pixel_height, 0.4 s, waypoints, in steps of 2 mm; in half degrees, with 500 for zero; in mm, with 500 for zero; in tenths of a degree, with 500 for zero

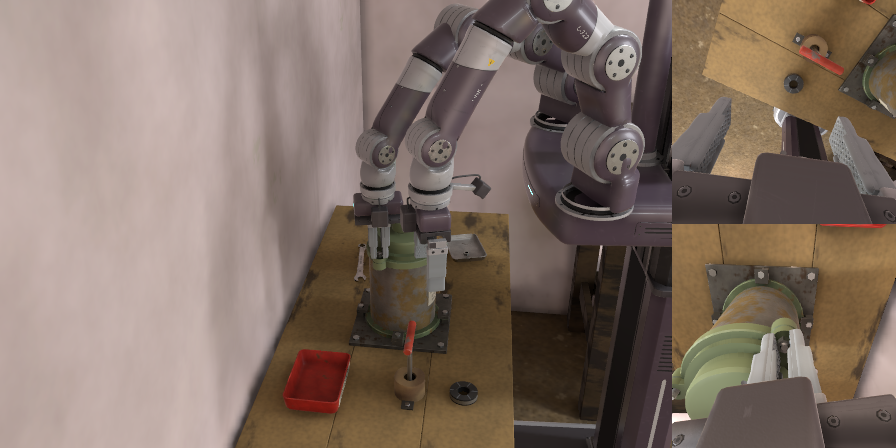R 54 762 1260, 0 100 0, -100 0 -3, 12. L 127 655 1023, 1 100 0, -9 0 100, 94. Base. Camera 1728, -2 48 87, 100 5 0

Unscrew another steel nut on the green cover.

R379249483500408500488 L428266536 B500500500
